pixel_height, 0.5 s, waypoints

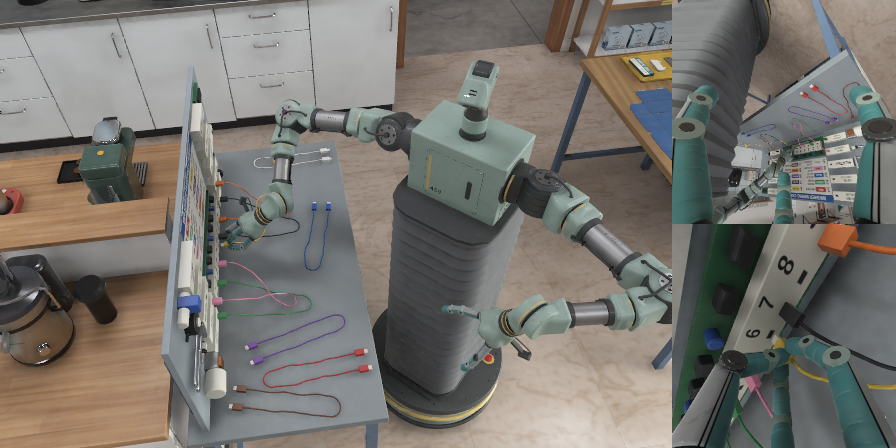R -400 1394 1186, -75 66 -9, 65 76 6, 4, tips 0 -2 141, 14 2 146, -14 4 146. L 284 1205 711, -41 85 34, -23 27 -94, 142, tips 0 82 147, 71 -41 147, -71 -41 147. Base. Camera 1491, -3 74 67, 100 4 0

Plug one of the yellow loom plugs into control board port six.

R225242097500500500499t500504498i471495483m527491482 B500500500
